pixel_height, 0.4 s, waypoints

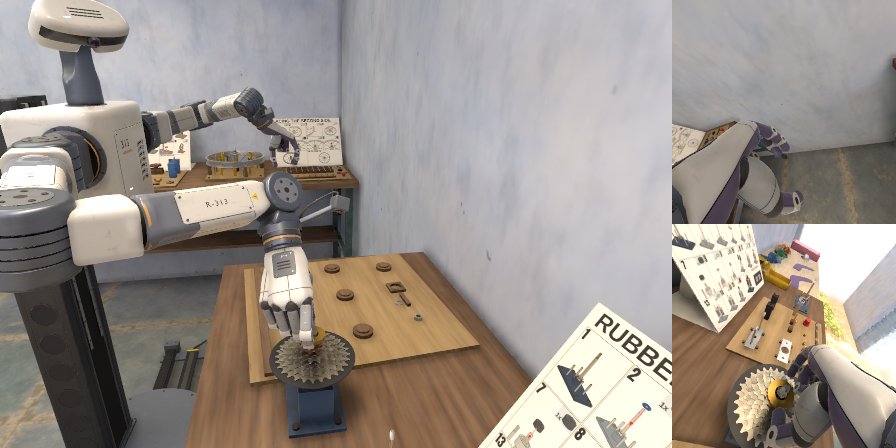R -38 382 511, 21 98 1, 5 0 -100, 28, tips 16 17 107, 16 77 108, 6 44 74, -10 40 66, -22 39 60. L -171 290 1314, 1 100 -1, -81 1 -58, 55, tips 15 -12 124, 24 -82 125, 7 -82 125, -10 -40 66, -21 -39 59. Base. Camera 526, 0 36 93, 100 0 0

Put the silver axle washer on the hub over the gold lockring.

R310306194500500500501t500500500i500501500m500500500r500500500l500500500 L284161237500500500501t500500500i500500500m500500500r500500500l500499500 B500500500
